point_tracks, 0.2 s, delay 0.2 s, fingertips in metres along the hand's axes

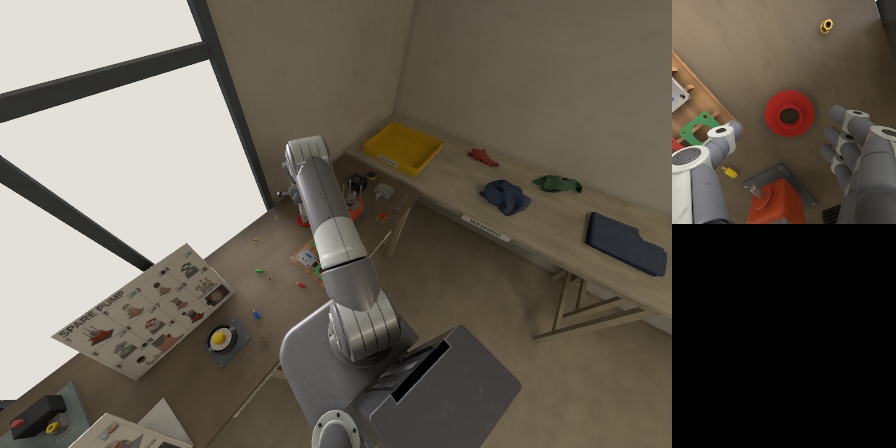R -170 -73 1154, 0 60 80, -22 -78 58, 113, tips 0 -70 176, 30 67 178, 0 67 178, -30 67 178. Base. Camera 1785, 0 -60 -80
0: (298.9, 192.3, 1.058)
1: (303.8, 218.8, 1.115)
2: (300.3, 199.5, 1.193)
3 thumb: (0.000, -0.070, 0.176)
4 index: (0.030, 0.067, 0.178)
5 middle: (0.000, 0.067, 0.178)
6 ring: (-0.030, 0.067, 0.178)
base: (0.000, 0.000, 0.000)

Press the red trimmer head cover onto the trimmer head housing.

0: (301.1, 194.4, 1.089)
1: (305.8, 219.9, 1.147)
2: (302.2, 200.8, 1.224)
5 middle: (0.000, 0.068, 0.178)
6 ring: (-0.030, 0.068, 0.178)
